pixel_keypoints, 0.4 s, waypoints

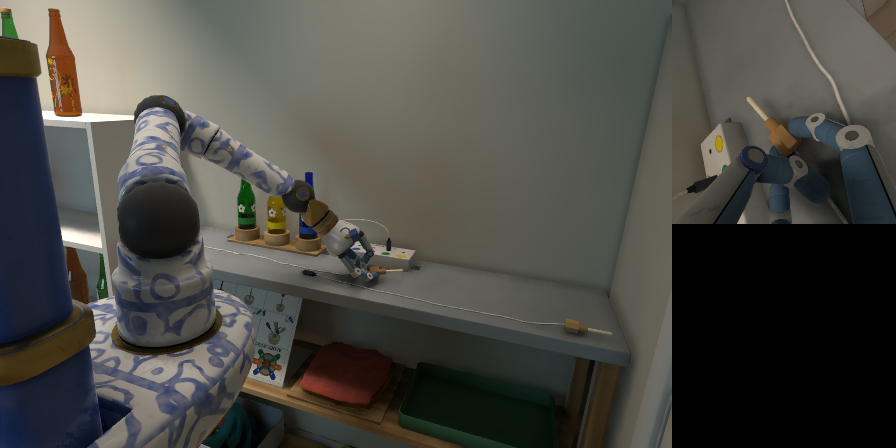R 91 111 1046, 70 69 19, -71 66 22, 26, tips 0 28 102, 17 4 143, -16 3 143. Base. Camera 424, 2 -96 -28

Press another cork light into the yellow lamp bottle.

R499503497538550500529562499t500500499i470498483m530499483 B500500500
